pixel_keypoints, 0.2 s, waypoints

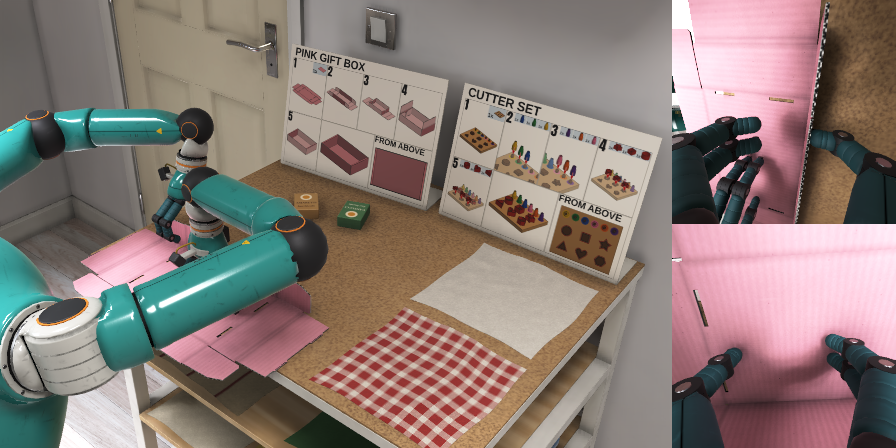R -233 134 1447, -1 85 53, -77 -35 54, 93, tips 0 -56 145, 12 53 146, -12 56 146. L -309 28 1550, -16 92 36, 62 -19 76, 46, tips 0 33 130, 12 -30 131, -12 -30 131. Base. Camera 897, 0 -85 -53

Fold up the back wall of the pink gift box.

R375537506397631508362600502t500503501i500499501m500497501 L351439497357518495334527498t500498500i500500500m500500500
